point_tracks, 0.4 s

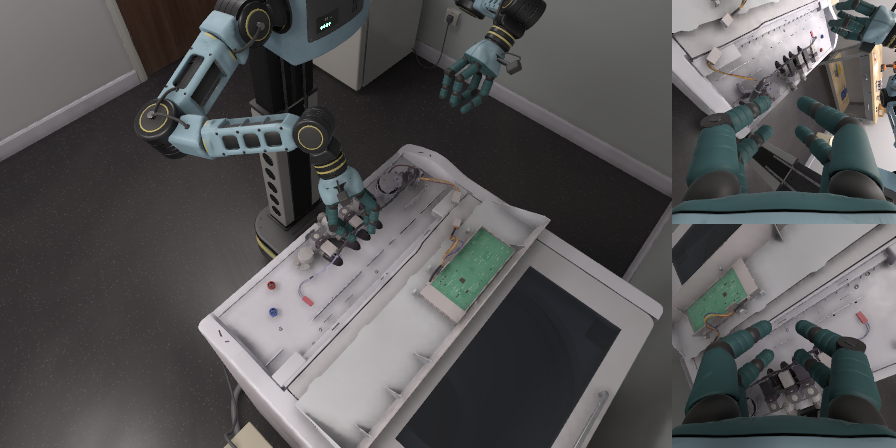R 46 7 881, 38 78 49, -92 39 7, 24, tips 19 -20 131, 19 20 131, -19 20 131, -19 -20 131. L 266 -276 980, -55 77 32, -72 -25 -64, 26, tips 19 21 131, 19 -21 131, -19 -21 131, -19 21 131. Camera 1902, 2 -54 -84
0: (335.5, 176.4, 0.822)
1: (368.1, 222.2, 0.880)
2: (348.1, 230.8, 0.883)
3: (0.019, -0.020, 0.131)
4: (0.019, 0.020, 0.131)
5: (-0.019, 0.020, 0.131)
6: (-0.019, -0.020, 0.131)
10: (489.9, 50.8, 0.942)
11: (448.6, 94.6, 0.965)
12: (459.9, 103.5, 0.995)
13: (0.019, 0.021, 0.131)
14: (0.019, -0.021, 0.131)
15: (-0.019, -0.021, 0.131)
16: (-0.019, 0.021, 0.131)

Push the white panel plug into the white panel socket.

0: (392.3, 174.6, 0.827)
1: (415.5, 218.7, 0.897)
2: (394.3, 222.2, 0.909)
10: (487.3, 64.9, 0.945)
11: (450.1, 112.1, 0.976)
12: (458.0, 115.3, 1.013)
